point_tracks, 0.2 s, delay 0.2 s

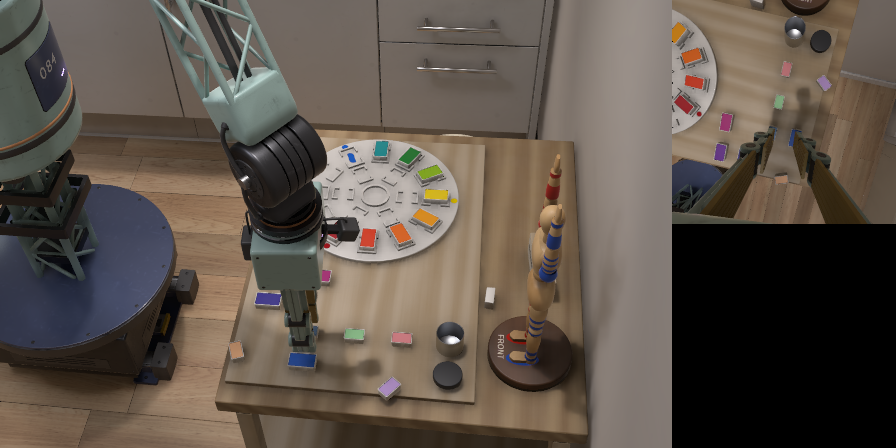R -45 144 1286, 6 64 76, -5 76 -64, 38. Camera 1129, -6 -66 -75
0: (295.3, 273.6, 1.195)
1: (304.9, 307.5, 1.305)
2: (302.1, 341.7, 1.267)

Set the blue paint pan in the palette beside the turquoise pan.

0: (290.6, 295.0, 1.194)
1: (302.7, 328.5, 1.303)
2: (296.0, 362.9, 1.265)
